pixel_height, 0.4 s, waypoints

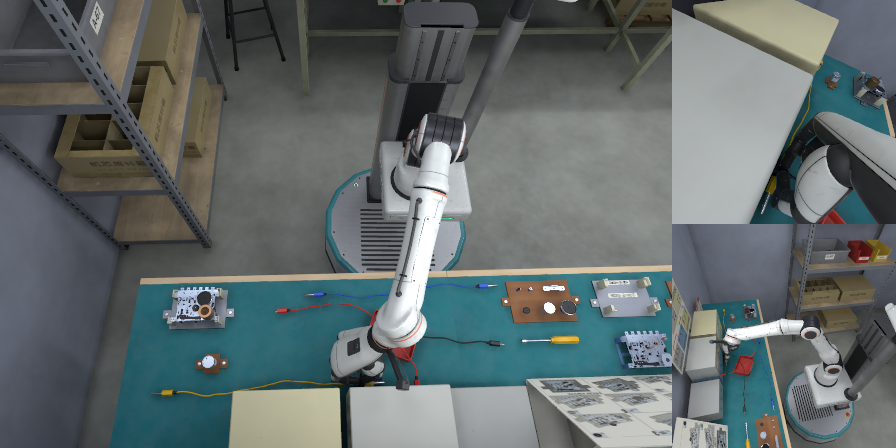R 81 1136 116, 24 94 -23, -97 24 -6, 0, tips 24 53 155, 26 79 157, 9 64 88, -14 62 79, -31 60 72. Base. Camera 1164, 1 90 44, 100 -1 0

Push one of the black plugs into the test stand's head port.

R360380029500500500500t503516491i503485491r500500500l501500499 B500500500
